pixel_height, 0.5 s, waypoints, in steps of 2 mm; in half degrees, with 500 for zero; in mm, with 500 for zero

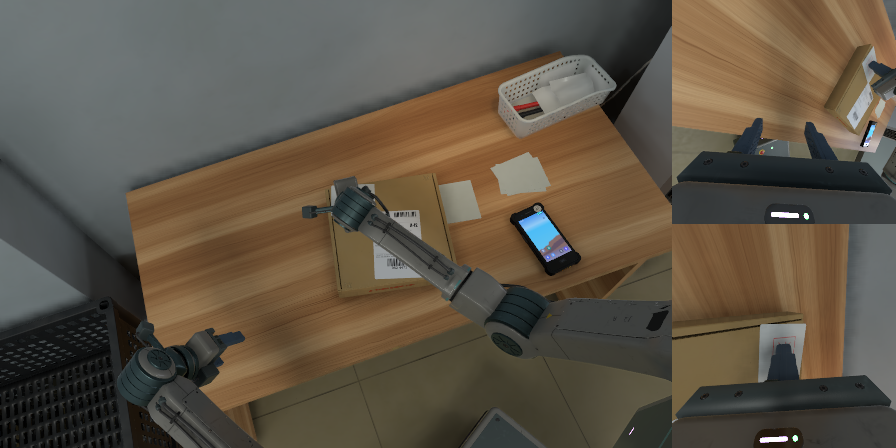R -74 1093 613, -11 82 55, -17 -57 81, 0. L -302 1017 258, 34 85 40, 69 -52 51, 60. Camera 1904, -8 89 45, 100 9 0

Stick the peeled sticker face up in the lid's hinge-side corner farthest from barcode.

R353197408500500500500 L226349443500500500500
